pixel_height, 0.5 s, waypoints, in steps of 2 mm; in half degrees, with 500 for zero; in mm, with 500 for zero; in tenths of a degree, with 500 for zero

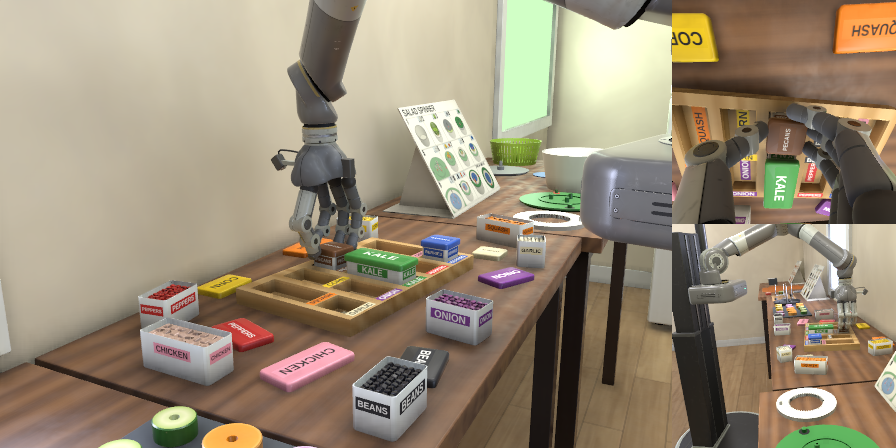R -25 295 1079, 2 100 3, 58 -4 81, 51, tips 0 -33 174, 30 12 172, 0 41 179, -30 39 179. Base. Camera 1220, 0 24 97, 100 2 0

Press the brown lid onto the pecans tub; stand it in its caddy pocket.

R324241463500500500516t500489501i500524504m500505500r500506500
